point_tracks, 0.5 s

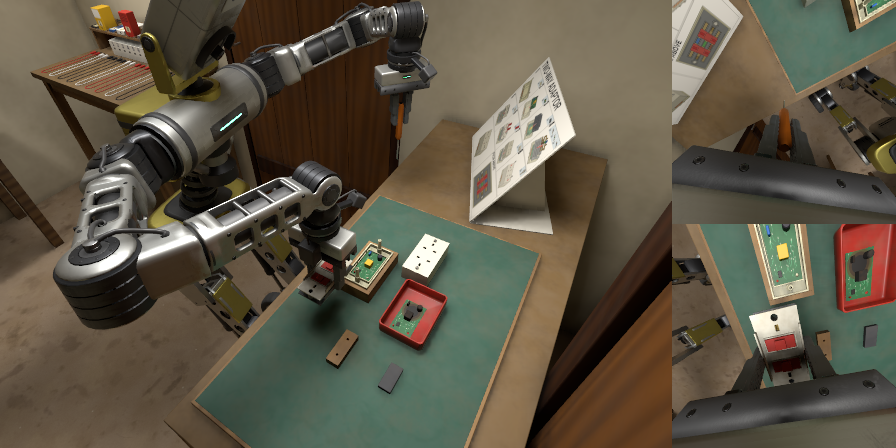R -19 96 709, 5 73 68, 83 35 -44, 51. L 148 -245 885, 5 73 69, -97 20 -14, 15. Base. Camera 668, -5 -73 -68
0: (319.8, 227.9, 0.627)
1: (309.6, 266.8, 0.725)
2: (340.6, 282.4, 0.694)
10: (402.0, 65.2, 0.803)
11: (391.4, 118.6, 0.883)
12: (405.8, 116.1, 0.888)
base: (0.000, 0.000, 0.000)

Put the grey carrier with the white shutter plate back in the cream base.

0: (363.5, 197.8, 0.678)
1: (350.8, 238.8, 0.773)
2: (376.8, 250.2, 0.747)
10: (402.2, 65.1, 0.803)
11: (394.6, 118.0, 0.884)
12: (402.8, 116.5, 0.887)
